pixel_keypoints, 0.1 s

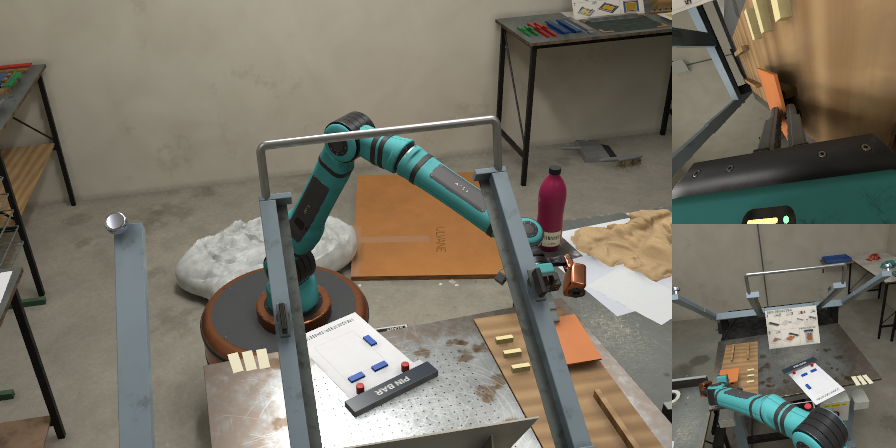R 501 221 1670, 16 83 -53, -2 54 84, 10. Base. Camera 1090, -6 -87 -49

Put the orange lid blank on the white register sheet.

R698571500717630496714637492 B500500500
